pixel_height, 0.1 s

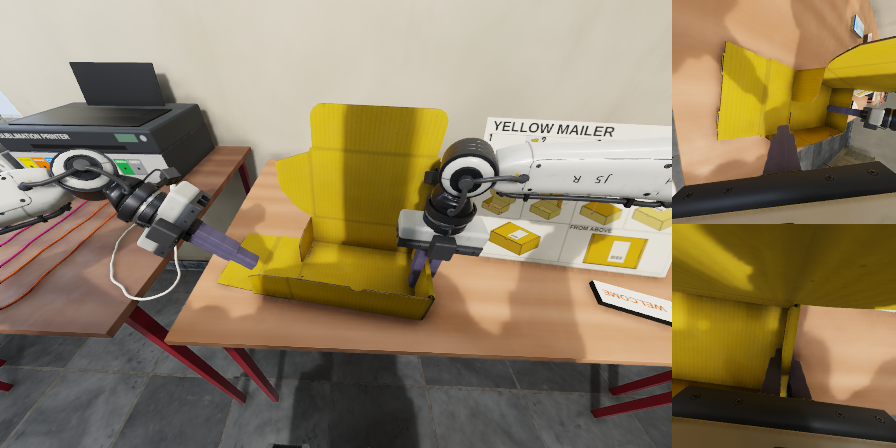R 170 400 266, 0 100 1, 98 0 -17, 9. L -166 344 274, 71 70 -3, 70 -70 17, 0. Base. Camera 415, 0 67 74, 100 0 0

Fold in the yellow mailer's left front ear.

R416281012499500500496 L236275061489494501501 B500500500
